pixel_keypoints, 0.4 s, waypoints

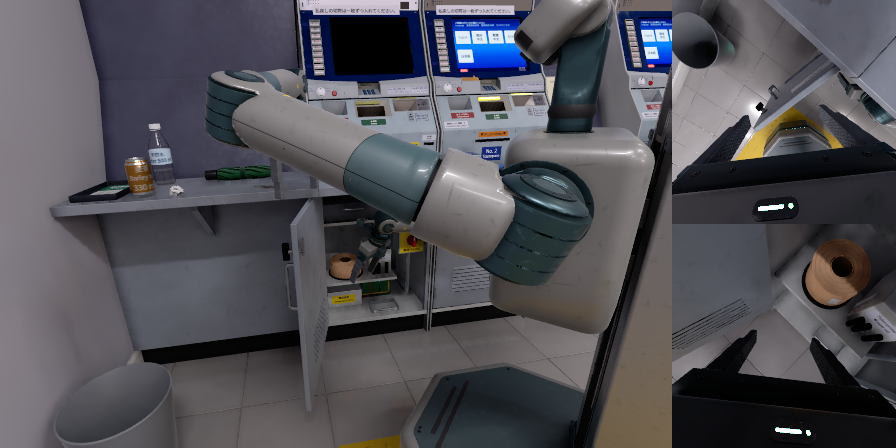R 101 192 1294, -27 78 57, 69 -26 67, 100. L -102 -94 900, 4 95 32, 58 -28 76, 128. Camera 986, -4 -95 -32

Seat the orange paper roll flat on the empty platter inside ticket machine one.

R535540499515582499535566499 L458378500
